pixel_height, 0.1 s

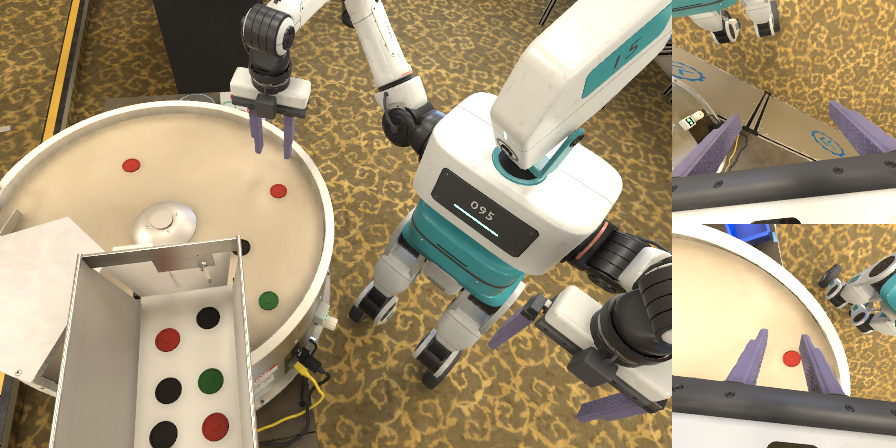R -66 651 582, -1 100 0, 99 1 -17, 46. L 335 576 137, 0 100 0, 74 0 -67, 128. Base. Camera 975, 8 84 53, 100 -9 0

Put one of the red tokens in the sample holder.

R275169312499489500500 L540373398500500500500 B500500500
